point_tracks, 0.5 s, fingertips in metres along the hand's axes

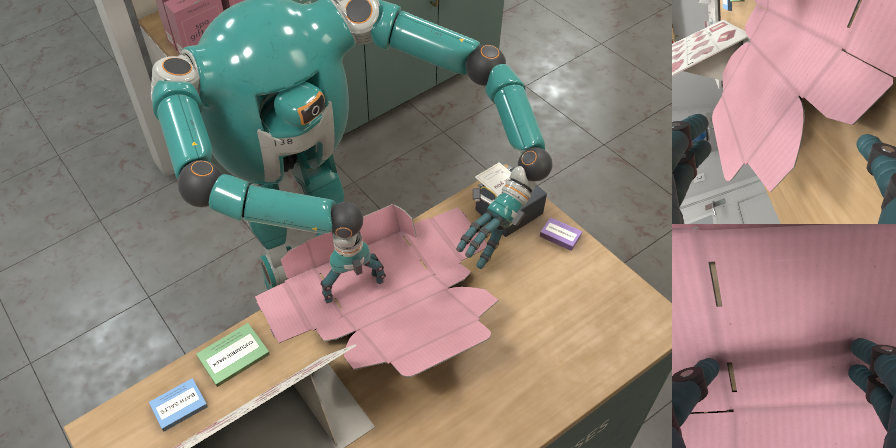R 38 139 1747, 8 63 77, 89 -39 22, 105, tips 0 -62 145, 12 61 147, -12 61 147. L 297 68 1676, -55 83 1, 40 26 88, 119, tips 0 69 146, 12 -68 146, -12 -68 146. Base. Camera 1459, -8 -63 -77
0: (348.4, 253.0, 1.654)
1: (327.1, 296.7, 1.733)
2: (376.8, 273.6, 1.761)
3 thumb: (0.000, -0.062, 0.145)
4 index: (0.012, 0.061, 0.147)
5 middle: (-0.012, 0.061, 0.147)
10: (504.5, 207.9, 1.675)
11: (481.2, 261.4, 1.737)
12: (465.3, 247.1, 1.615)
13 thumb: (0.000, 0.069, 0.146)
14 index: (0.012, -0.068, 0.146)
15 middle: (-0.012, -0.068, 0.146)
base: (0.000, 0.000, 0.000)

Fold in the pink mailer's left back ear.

0: (348.7, 256.2, 1.663)
1: (330.0, 298.0, 1.744)
2: (373.4, 277.7, 1.769)
3 thumb: (0.000, -0.054, 0.147)
4 index: (0.012, 0.054, 0.148)
5 middle: (-0.012, 0.058, 0.148)
10: (485.1, 215.5, 1.678)
11: (462.1, 269.1, 1.738)
12: (445.8, 254.4, 1.615)
